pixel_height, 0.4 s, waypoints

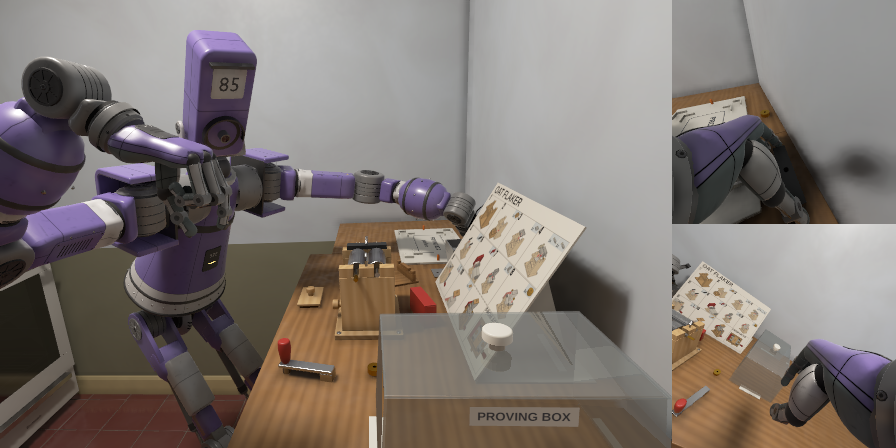R -174 118 500, 20 98 -3, 97 -20 -15, 17, tips 15 24 124, 15 69 125, 7 43 74, -10 40 66. L 442 416 1165, 47 88 -7, -15 0 -99, 64, tips 15 8 124, 15 -99 126, 6 -43 74, -10 -40 66. Base. Camera 437, -1 25 97, 100 6 0

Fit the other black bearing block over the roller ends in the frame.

R204222319500500500499t500500500i500499500m500499499r500500500 L488252021500500500493t500494501i500506501m500500500r500500500 B500500500
